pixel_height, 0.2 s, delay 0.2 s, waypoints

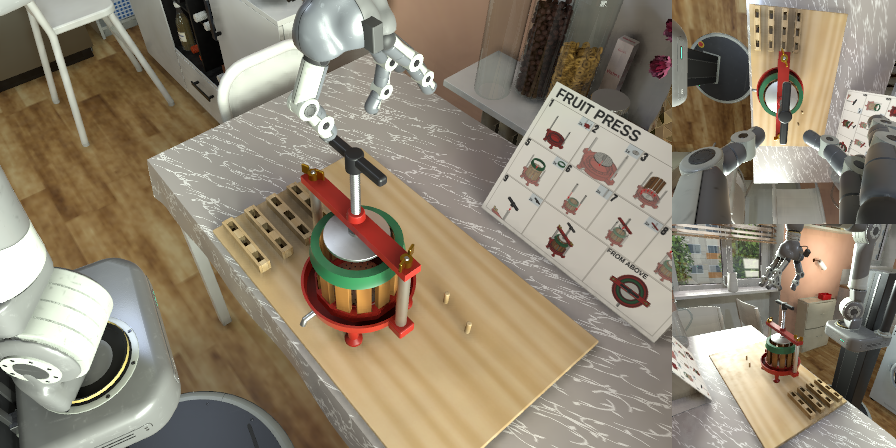R -3 433 559, 5 100 3, 79 -6 61, 51, tips 0 -38 176, 30 112 167, 0 36 178, -30 109 169. Camera 899, -4 76 65, 100 5 0

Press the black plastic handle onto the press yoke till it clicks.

R336092503496500505518t500490500i500512490m500508500r500515489
